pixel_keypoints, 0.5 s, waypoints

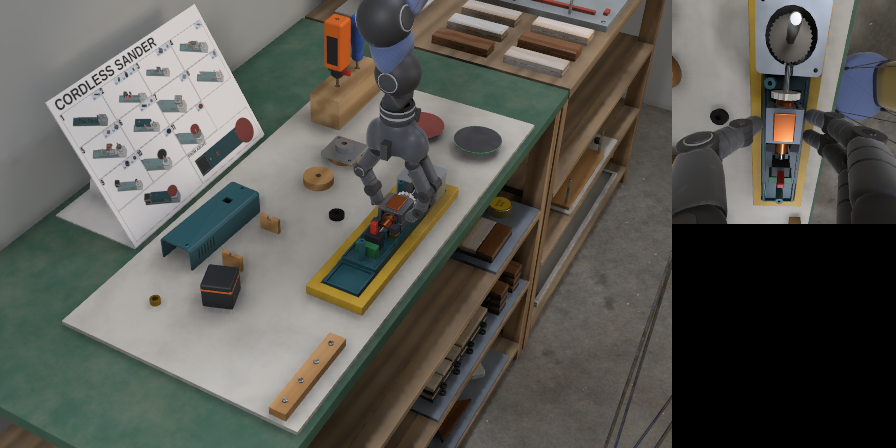R 108 -40 1755, 3 77 63, 87 30 -40, 54, tips 0 -39 177, 15 38 178, -15 37 178. Base. Camera 1158, 0 -77 -63

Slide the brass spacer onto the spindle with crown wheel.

R560363489540437491580456489t500500500i500500500m500500500 B500500500
